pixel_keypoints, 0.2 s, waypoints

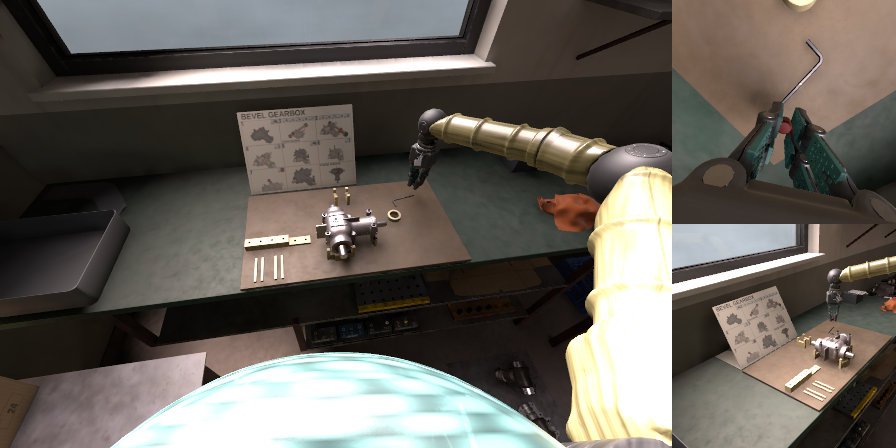R 299 -159 1017, 0 65 76, -70 -54 47, 14. Base. Head -2 49. Camera 736, 0 -66 -75

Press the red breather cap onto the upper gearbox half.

R572382403568430412564425410 B500500500 E504500
